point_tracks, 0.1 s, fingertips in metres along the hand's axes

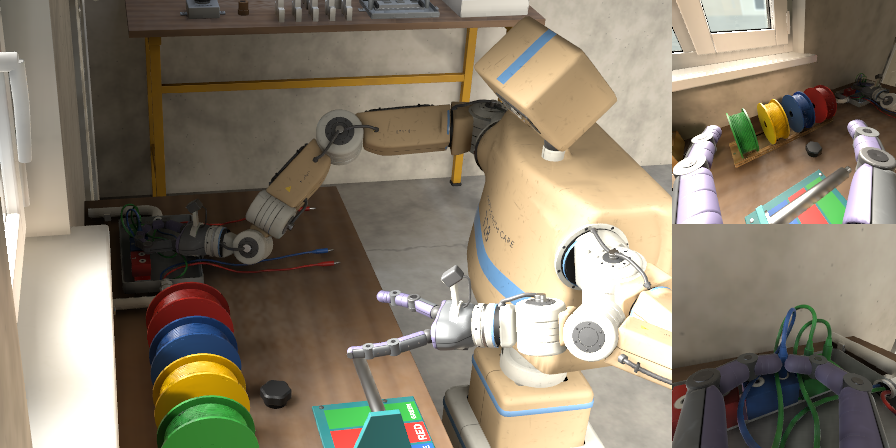R -388 16 2063, -98 -11 18, 21 -47 86, 1, tips 0 -10 129, 0 8 130. L 51 139 1479, -94 1 34, 30 -45 84, 126, tips 0 75 146, 0 -74 147. Base. Camera 1090, 4 -87 -49
0: (194.7, 238.1, 2.041)
1: (134.1, 234.0, 2.054)
2: (138.1, 228.8, 2.072)
3 thumb: (0.000, -0.010, 0.129)
4 index: (0.000, 0.008, 0.130)
10: (455.4, 324.0, 1.438)
11: (385.2, 296.2, 1.541)
12: (356.7, 351.1, 1.418)
13 thumb: (0.000, 0.075, 0.146)
14 index: (0.000, -0.074, 0.147)
base: (0.000, 0.000, 0.000)

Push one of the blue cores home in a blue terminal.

0: (195.6, 240.5, 2.044)
1: (135.1, 237.3, 2.058)
2: (138.9, 232.3, 2.075)
3 thumb: (0.000, 0.010, 0.114)
4 index: (0.000, -0.022, 0.104)
10: (455.0, 323.7, 1.438)
11: (384.8, 296.1, 1.541)
12: (356.4, 350.9, 1.417)
